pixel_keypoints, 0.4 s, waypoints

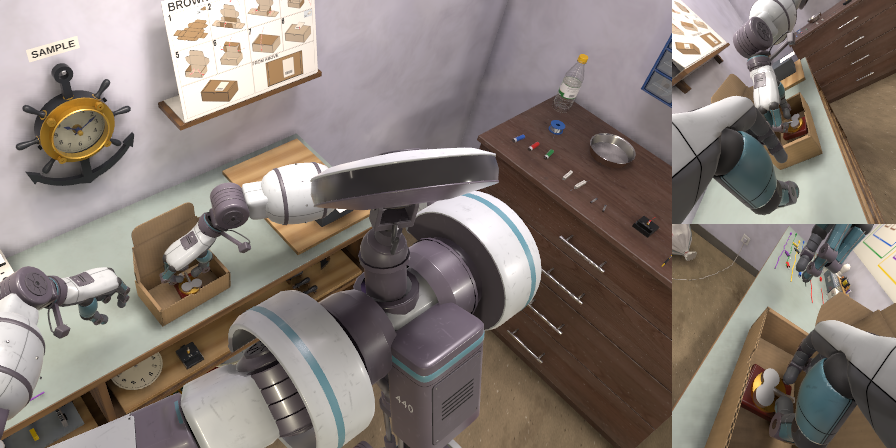R -377 133 1622, -17 57 81, -87 30 -40, 9, tips 24 37 134, 27 78 135, 9 54 89. L -502 191 1438, 0 56 83, -63 65 -43, 16, tips 22 -33 153, 23 -83 154, 8 -55 93. Base. Camera 1367, 11 -67 -74

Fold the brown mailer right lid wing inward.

R350531490355567489347572491t500501500i500502500m500500503 L259587500271632501281619499t500495500i500503500m500500500 B500500500
